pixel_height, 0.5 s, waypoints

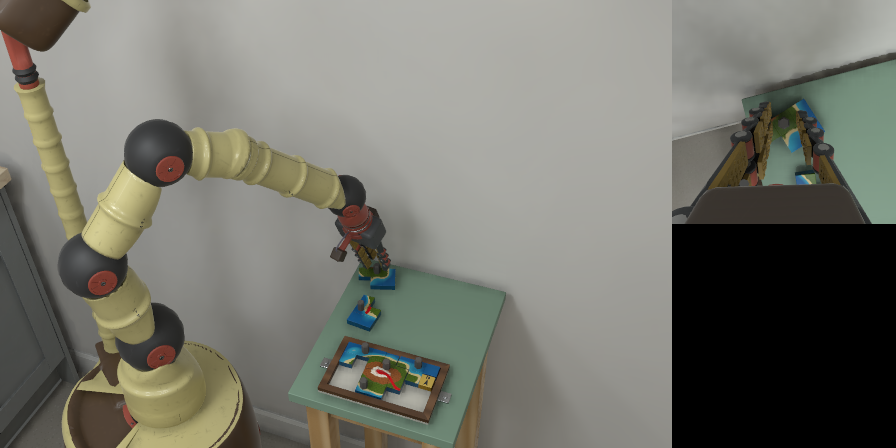R 31 1260 1346, 22 92 32, 82 0 -57, 30. Camera 1313, -3 65 76, 100 5 0

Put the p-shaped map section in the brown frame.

R376261045501500500500
